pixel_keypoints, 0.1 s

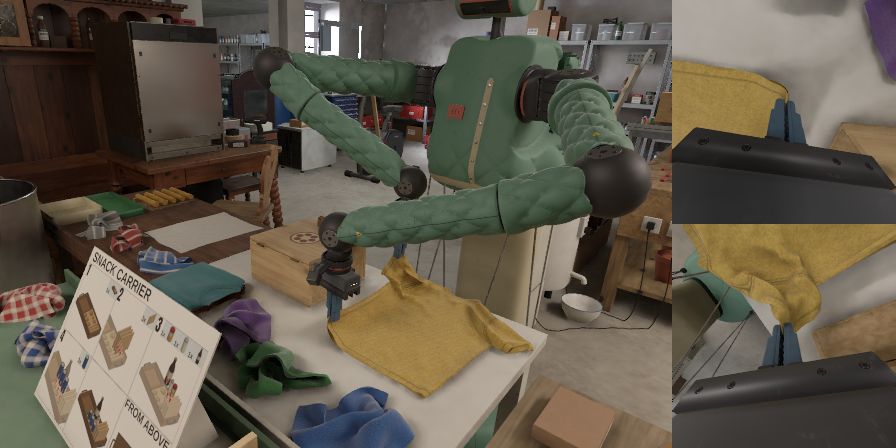R 176 82 1254, -8 90 43, -82 19 -54, 3. L -6 210 1036, -6 92 38, -68 -31 67, 2. Camera 616, 2 -94 -35

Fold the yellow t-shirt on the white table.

R575479485571538482566539485 L503567493496631494501637498
